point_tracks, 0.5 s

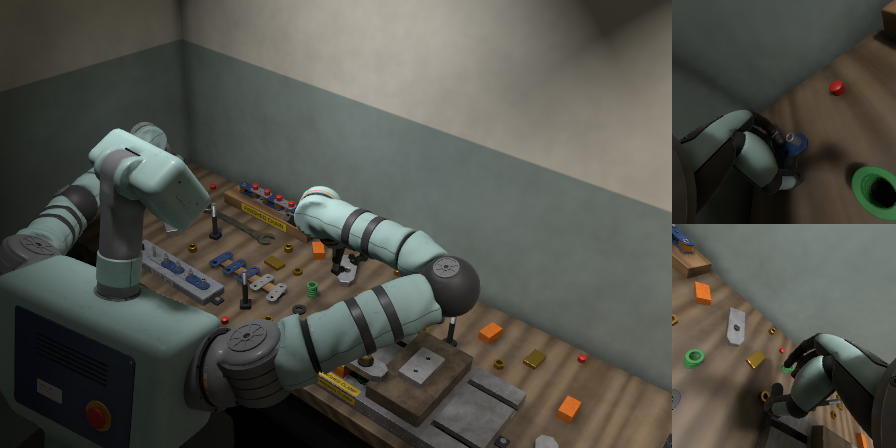R 26 90 1366, -4 84 54, 74 -33 58, 15, tips 14 20 90, 14 60 92, 5 36 63. L -423 -103 1848, -4 84 55, -27 52 -81, 11, tips 14 -23 90, 15 -55 91, 5 -37 56. Base. Camera 942, 4 -84 -55
0: (351.9, 217.1, 1.301)
1: (341.8, 271.9, 1.356)
2: (355.0, 265.2, 1.376)
3: (0.014, 0.020, 0.090)
4: (0.014, 0.060, 0.092)
5: (0.005, 0.036, 0.063)
10: (172.2, 143.6, 1.783)
11: (173.5, 186.9, 1.836)
12: (178.7, 181.4, 1.861)
13: (0.014, -0.023, 0.090)
14: (0.015, -0.055, 0.091)
15: (0.005, -0.037, 0.056)
base: (0.000, 0.000, 0.000)

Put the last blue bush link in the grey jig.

0: (351.8, 217.0, 1.301)
1: (341.8, 271.8, 1.356)
2: (354.9, 265.1, 1.376)
10: (165.0, 126.6, 1.691)
11: (167.5, 171.7, 1.748)
12: (171.7, 168.2, 1.764)
13: (0.015, -0.026, 0.089)
14: (0.016, -0.051, 0.090)
